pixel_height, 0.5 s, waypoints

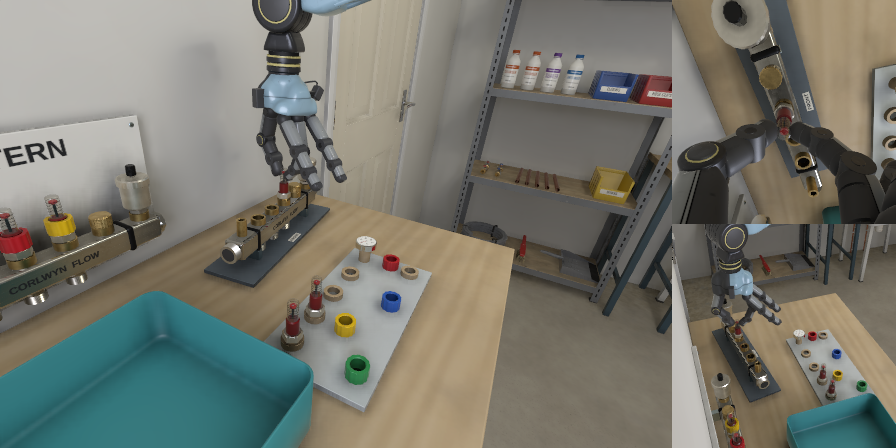R -89 230 687, 0 100 1, 74 0 -67, 11, tips 0 -18 176, 30 124 157, 0 16 179, -30 121 160. Camera 378, 3 45 89, 100 -7 0

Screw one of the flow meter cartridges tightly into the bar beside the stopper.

R283167147500554500489t500511496i500485512m500480492r500489509
